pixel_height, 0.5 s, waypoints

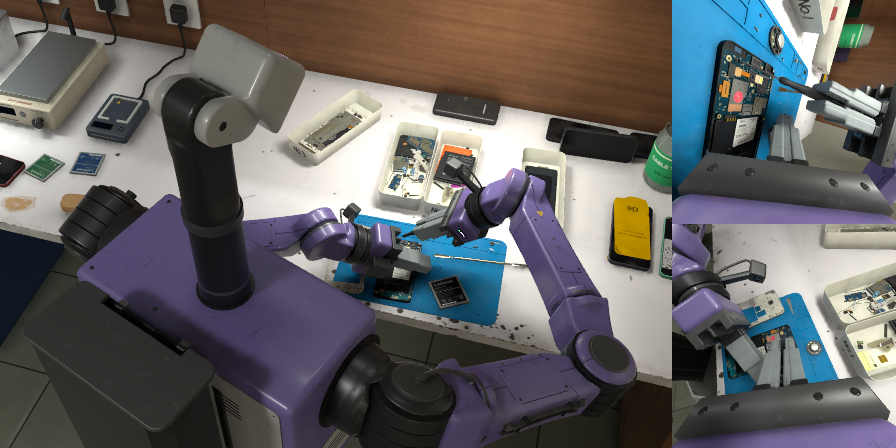R 156 1092 953, -65 71 28, 40 0 92, 7. L 153 1132 907, 88 47 7, 47 -88 -5, 0. Base. Camera 1165, 0 75 66, 100 0 0

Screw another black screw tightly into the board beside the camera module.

R424229073500500500493 L422263033500500500501 B500500500
